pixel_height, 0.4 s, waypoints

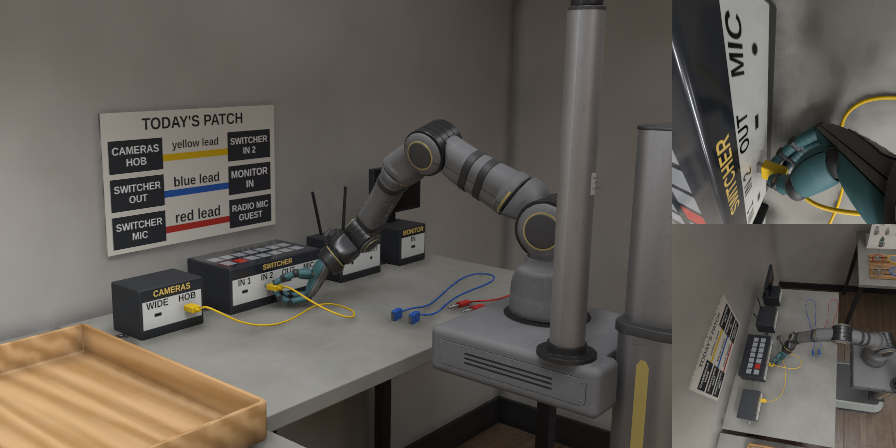R -126 476 1676, -99 4 -12, 4 100 -1, 7, tips 12 29 104, 20 49 105, 6 49 105. Base. Camera 522, 0 20 98, 100 0 0

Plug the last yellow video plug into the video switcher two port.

R276285046500500500493t503518493i498491496m499491496 B500500500
